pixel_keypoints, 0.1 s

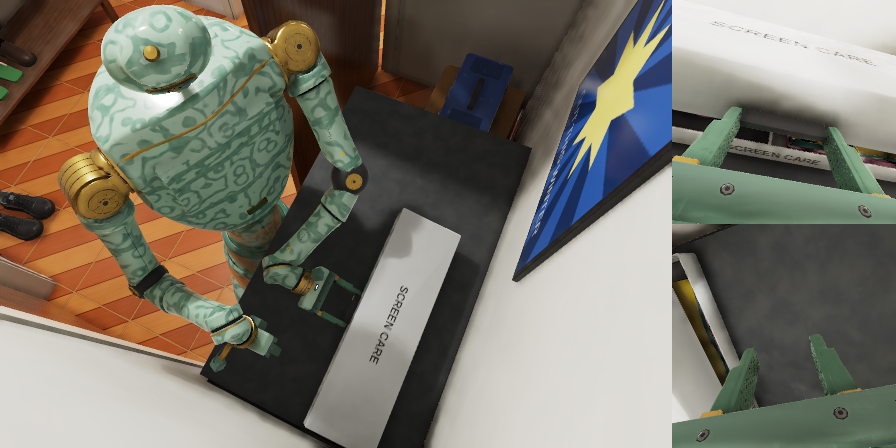R -170 299 1147, 26 45 85, -86 -28 42, 50. L 32 216 1215, 84 50 21, -43 85 -31, 80. Base. Camera 1299, -5 -36 -93

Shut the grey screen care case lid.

R409662500 L472591514503647514518600511
